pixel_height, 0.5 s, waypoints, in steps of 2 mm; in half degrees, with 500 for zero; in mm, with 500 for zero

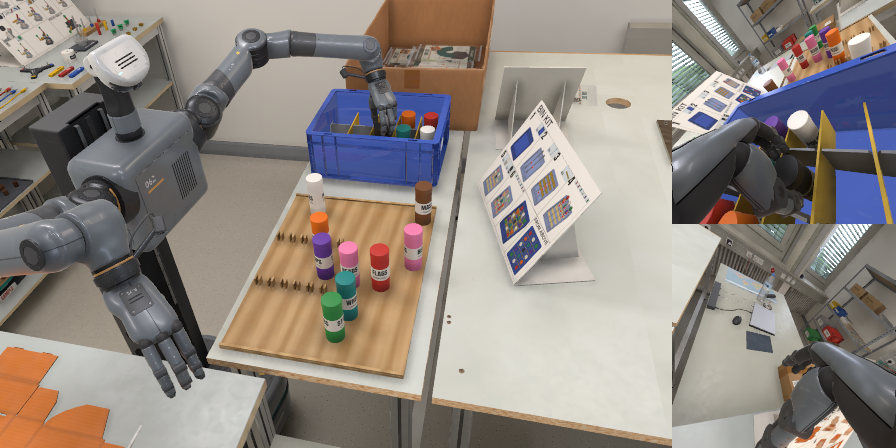R -304 667 531, 0 100 1, 63 1 -77, 96, tips 17 -13 122, 29 106 123, 6 107 125, -18 107 121. L 69 871 1530, -1 100 -2, -39 1 92, 55, tips 16 -11 124, 27 -82 124, 6 -82 125, -13 -40 66. Camera 1895, -5 63 77, 100 8 0

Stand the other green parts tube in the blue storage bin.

R172351614t500500500 L376106560500501501501t500501500i500500500m500499500r500500500
